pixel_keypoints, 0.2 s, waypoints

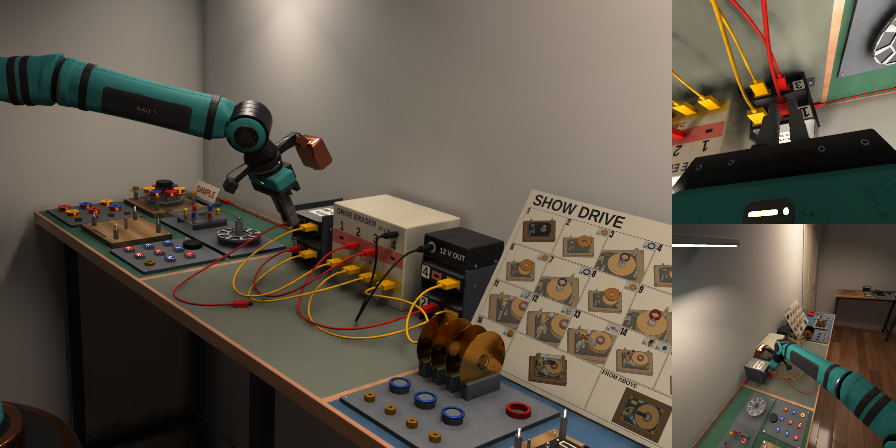R -96 -12 1778, 33 80 50, -60 -23 77, 13. Camera 576, 3 -96 -27

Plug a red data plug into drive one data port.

R438418505462491508456487502
